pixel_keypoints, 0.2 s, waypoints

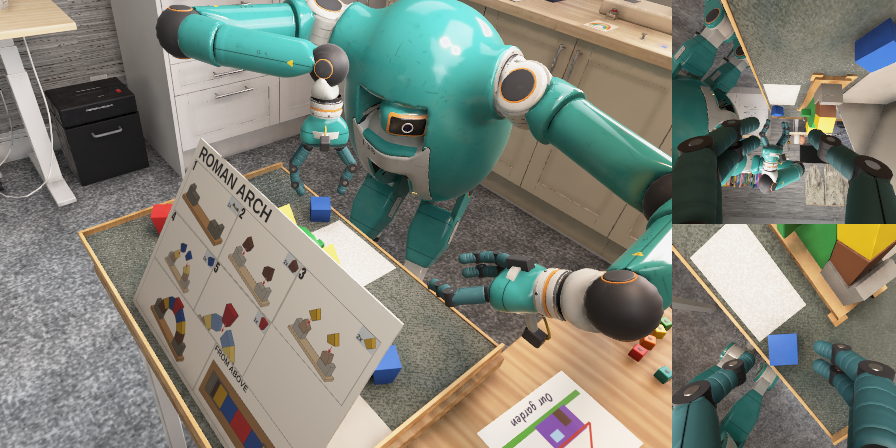R -29 -74 960, -7 87 49, -99 -2 -10, 64, tips 0 -41 146, 12 40 147, -12 40 147. L 172 75 705, -56 -5 83, -79 34 -51, 52, tips 0 35 145, 12 -34 146, -12 -34 146. Base. Camera 648, 8 -77 -64

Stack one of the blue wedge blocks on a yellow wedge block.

R488363508503450507465448508t500505500i500495500m500495500 L688595500598591498633560502t500500500i500500500m500500500
